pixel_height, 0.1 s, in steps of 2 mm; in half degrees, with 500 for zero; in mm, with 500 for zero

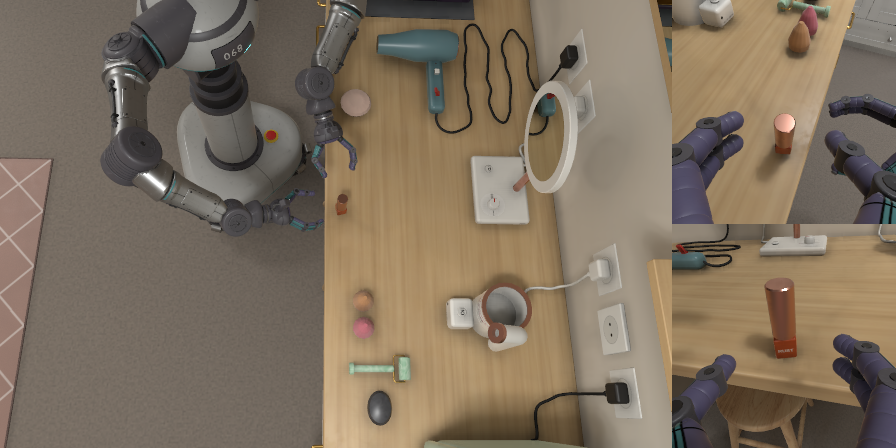R 12 1129 395, 93 29 23, 24 0 -97, 55, tips 0 -34 96, 8 33 97, -8 33 97. L 57 1049 451, 29 56 -78, -95 5 -31, 46, tips 0 29 96, 8 -28 96, -8 -28 97. Camera 1945, 5 95 30, 100 -5 0

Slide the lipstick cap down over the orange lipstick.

done
